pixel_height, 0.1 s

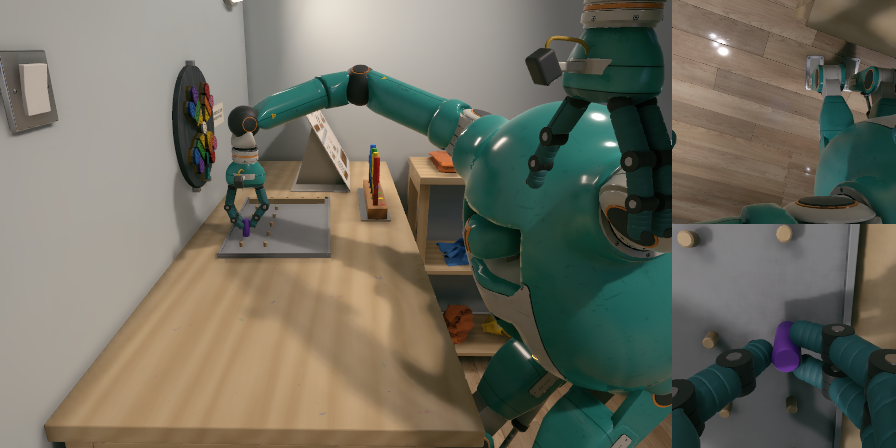R -213 394 1073, -4 100 1, -100 -4 -2, 10, tips 0 -15 146, 12 12 147, -12 12 147. L 238 132 433, 0 100 0, -25 0 97, 126, tips 0 75 145, 12 -74 147, -12 -74 147. Base. Camera 441, 0 35 94, 100 0 0

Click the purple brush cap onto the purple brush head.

R246220047500500500490t500514494i500493496m500488496 B500500500
